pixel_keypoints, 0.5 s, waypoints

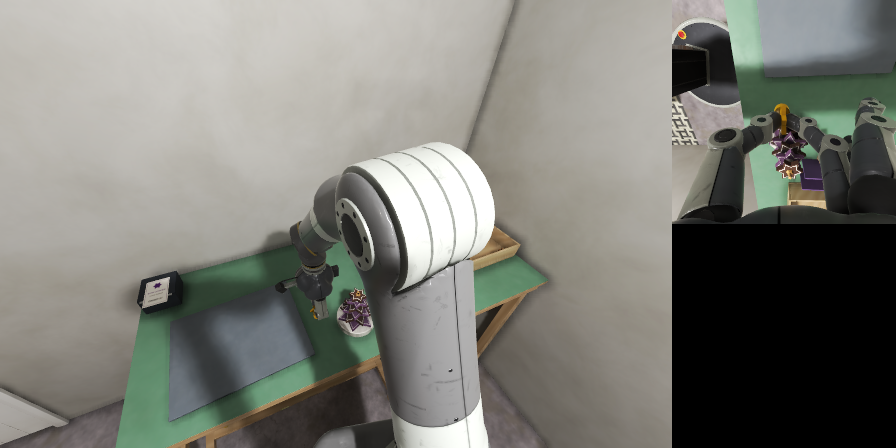R -56 243 771, 0 77 63, -35 -59 73, 1, tips 0 -14 175, 30 105 172, 0 10 178, -30 101 173. Base. Camera 854, 0 -78 -63

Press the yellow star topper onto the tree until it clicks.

R516547535515590535514586527t500508497i500503498m500488494r500493503 B500500500
